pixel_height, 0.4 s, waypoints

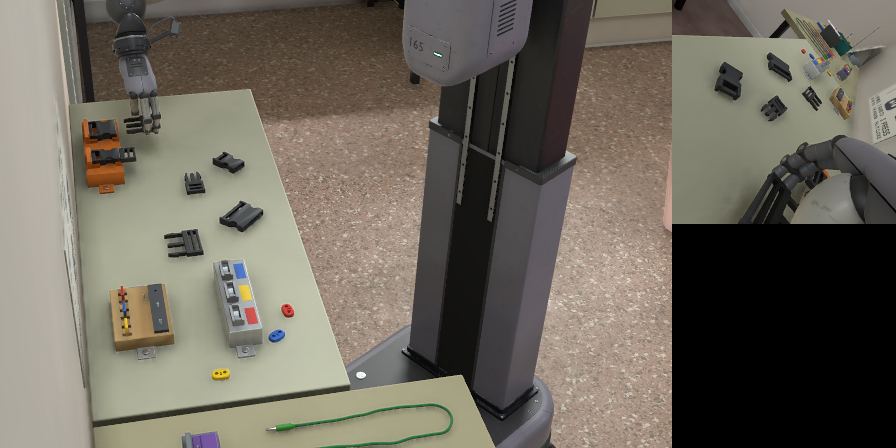R -296 1010 1660, 1 100 -1, 28 -2 -96, 45, tips 13 9 104, 20 66 105, 5 66 105, -9 36 47. Base. Camera 1058, 2 59 80, 100 -3 0

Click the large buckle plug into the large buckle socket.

R144122041500506501485t501520497i499491499m500491498r500500500 B500500500
